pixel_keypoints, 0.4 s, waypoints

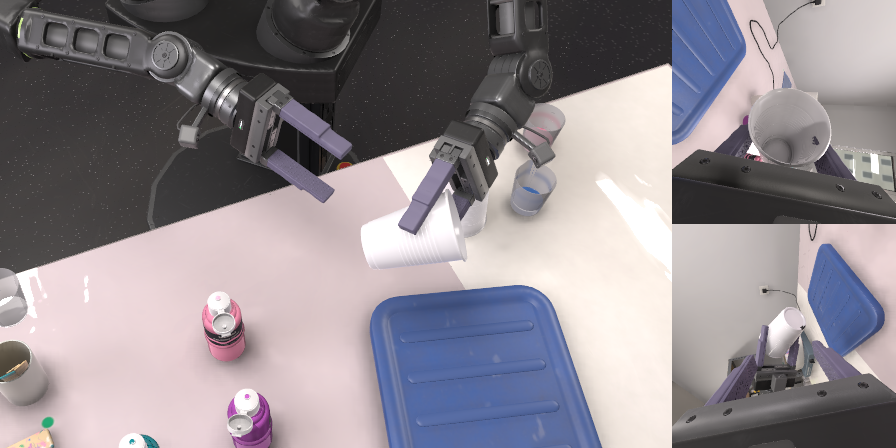R -7 -70 944, 80 58 -16, -23 54 81, 86. L 106 17 913, -53 82 -22, -35 -45 -82, 76. Camera 1753, 4 -58 -81

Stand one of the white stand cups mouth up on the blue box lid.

R464316518557331544524429508 L688427472625534506667574479
